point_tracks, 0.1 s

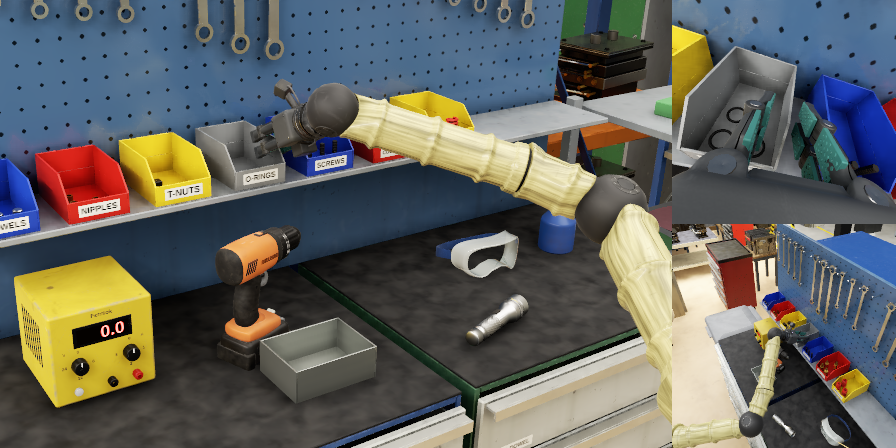R -119 -152 1753, -49 14 86, 84 -19 51, 34. Camera 877, 2 -92 -39
0: (300.3, 124.9, 1.650)
1: (256.9, 142.3, 1.739)
2: (282.8, 137.9, 1.767)

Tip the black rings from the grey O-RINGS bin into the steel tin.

0: (296.3, 128.3, 1.661)
1: (253.3, 145.3, 1.750)
2: (279.0, 140.8, 1.778)
